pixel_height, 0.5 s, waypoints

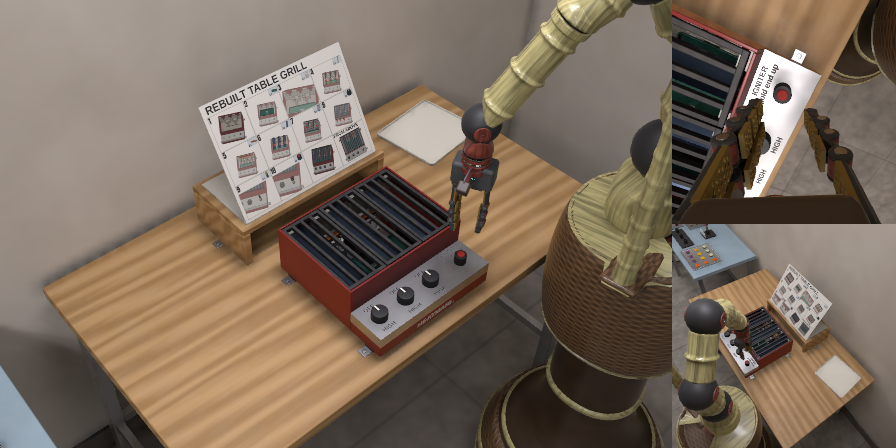R 290 1292 1318, 0 100 0, 92 0 -39, 42. Base. Camera 1503, 0 70 71, 100 0 0

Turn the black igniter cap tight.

R467213232500500499518
